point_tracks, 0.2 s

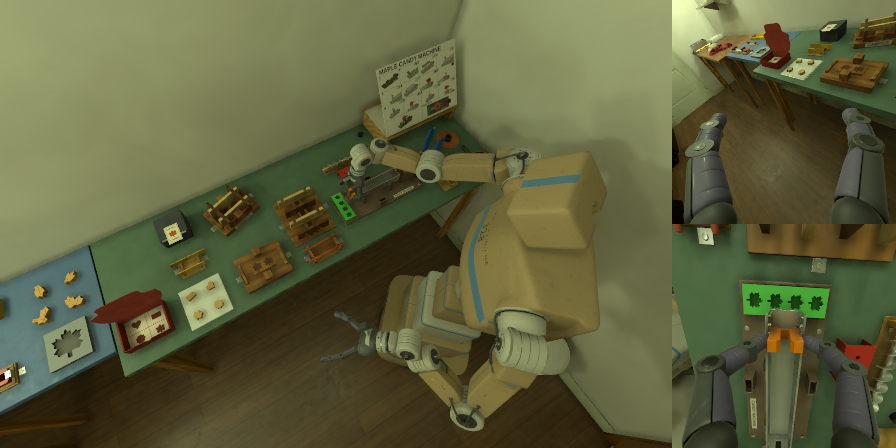R 68 -135 1409, -11 49 87, -51 -78 37, 37, tips 0 -26 145, 0 28 146. L -12 345 1016, -92 3 39, 26 -70 66, 126, tips 0 75 146, 0 -74 147. Base. Camera 1303, 1 -45 -89
0: (355.4, 174.1, 1.305)
1: (354.5, 196.3, 1.399)
2: (347.4, 186.4, 1.420)
3: (0.000, -0.026, 0.145)
4: (0.000, 0.028, 0.146)
10: (368.5, 339.1, 0.969)
11: (337.2, 313.9, 1.064)
12: (324.6, 358.0, 0.968)
13: (0.000, 0.075, 0.146)
14: (0.000, -0.074, 0.147)
base: (0.000, 0.000, 0.000)

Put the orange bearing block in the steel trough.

0: (355.4, 174.2, 1.305)
1: (355.4, 197.7, 1.396)
2: (346.5, 185.3, 1.423)
3: (0.000, -0.034, 0.146)
4: (0.000, 0.035, 0.146)
